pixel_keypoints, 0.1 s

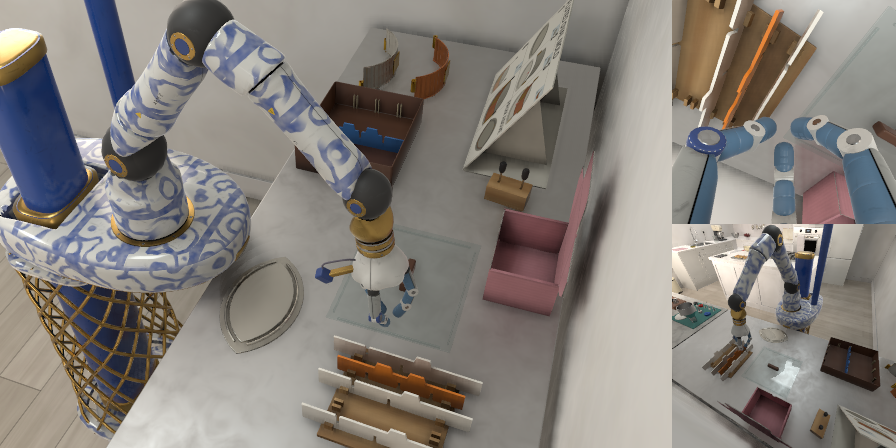R 87 148 1168, 17 76 62, 35 -64 69, 16, tips 0 -16 146, 13 8 147, -14 8 147. Base. Camera 1064, -1 -71 -71

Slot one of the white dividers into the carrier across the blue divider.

R551598463552688464558664466t500501500i500500500m500500500 B500500500
